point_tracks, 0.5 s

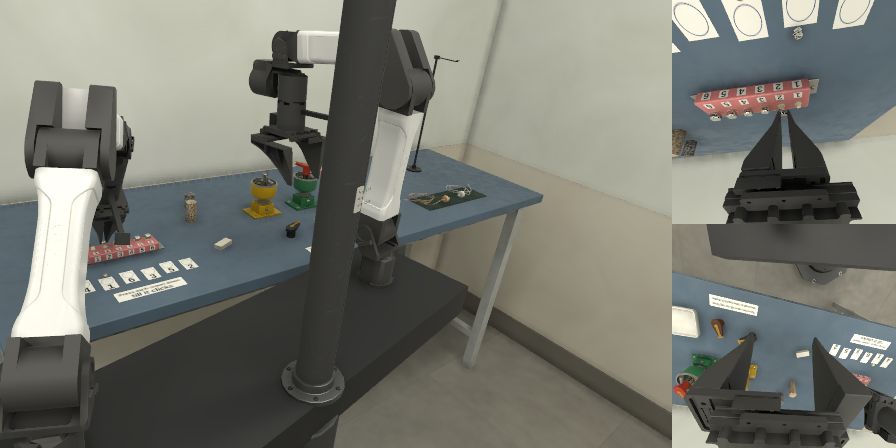R -66 -97 1017, -8 92 39, -66 24 -71, 75. L -466 28 1005, -45 58 68, -76 14 -63, 9. Camera 554, 13 -90 -42
0: (306.2, 116.0, 0.970)
1: (318.6, 171.4, 1.050)
2: (285.5, 179.4, 0.983)
10: (111.6, 200.6, 0.924)
11: (95.0, 238.1, 0.996)
12: (110.2, 235.8, 1.014)

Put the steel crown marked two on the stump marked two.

10: (112.0, 200.2, 0.925)
11: (97.3, 237.2, 1.000)
12: (110.1, 235.1, 1.015)
